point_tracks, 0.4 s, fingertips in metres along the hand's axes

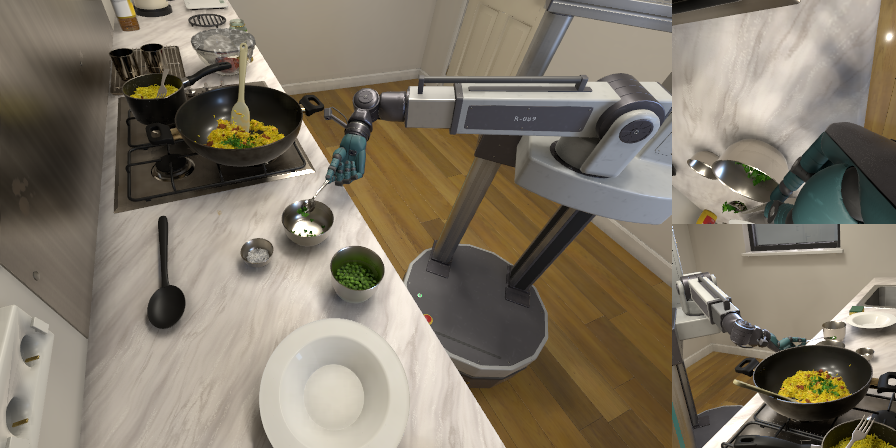R -13 -106 776, -38 55 -74, -1 80 60, 0, tips 17 42 123, 18 53 120, 7 33 71, -8 29 64, -17 31 56. Camera 584, 6 -67 -74
0: (347.6, 156.8, 0.866)
1: (329.4, 173.5, 0.770)
2: (329.4, 181.1, 0.782)
3 thumb: (0.017, 0.042, 0.123)
4 index: (0.018, 0.053, 0.120)
5 middle: (0.007, 0.033, 0.071)
6 ring: (-0.008, 0.029, 0.064)
7 little: (-0.017, 0.031, 0.056)

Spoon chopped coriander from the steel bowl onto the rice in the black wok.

0: (349.0, 140.9, 0.826)
1: (328.5, 170.2, 0.755)
2: (329.6, 176.6, 0.771)
3 thumb: (0.022, 0.068, 0.109)
4 index: (0.021, 0.032, 0.110)
5 middle: (0.007, 0.033, 0.070)
6 ring: (-0.008, 0.029, 0.063)
7 little: (-0.016, 0.031, 0.057)
